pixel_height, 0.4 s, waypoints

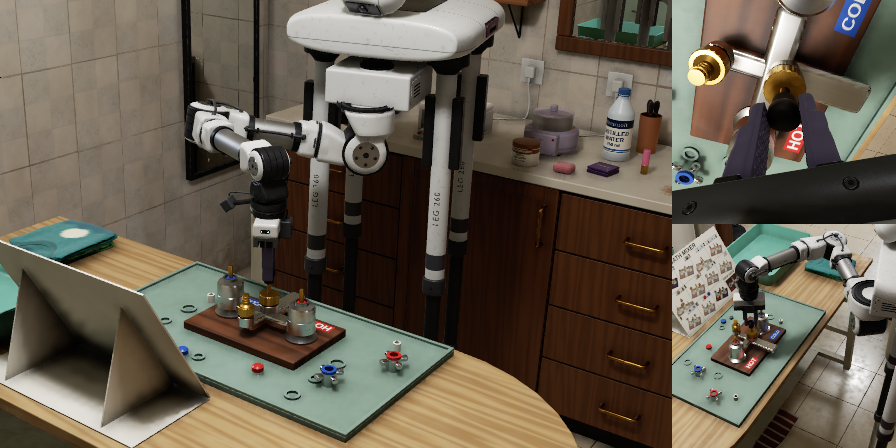R -110 792 1755, 0 100 0, 6 0 100, 24. Base. Camera 935, 1 36 93, 100 -3 0

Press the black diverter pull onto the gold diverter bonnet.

R268273137500500500489
